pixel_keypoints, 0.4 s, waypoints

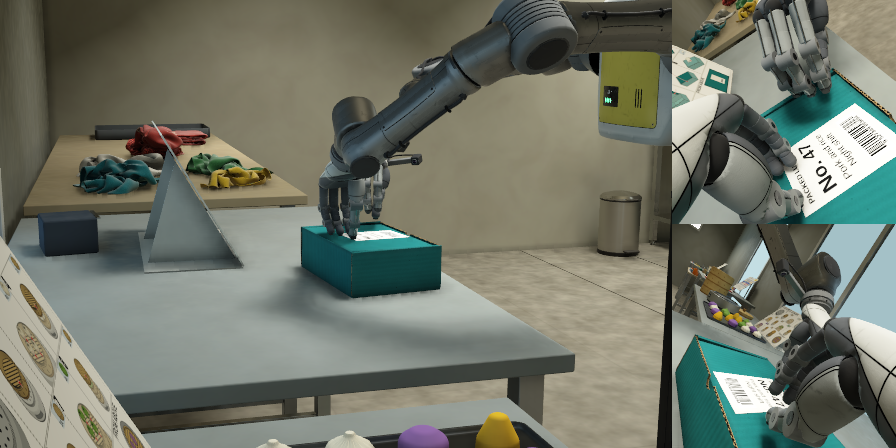R 75 -30 1764, -4 91 -42, -22 -42 -88, 11, tips 16 37 134, 25 64 135, 6 64 135, -11 65 131. L 24 9 1667, 7 97 23, 36 19 -91, 23, tips 15 -31 134, 24 -70 135, 6 -71 135, -12 -71 131. Base. Camera 1182, 0 -98 -18

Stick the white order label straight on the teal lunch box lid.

R534399500533485506532480510t500507498i499497499m500498499r499499500 L507414500517513498507505501t499503501m500495502r500499500 B500500500
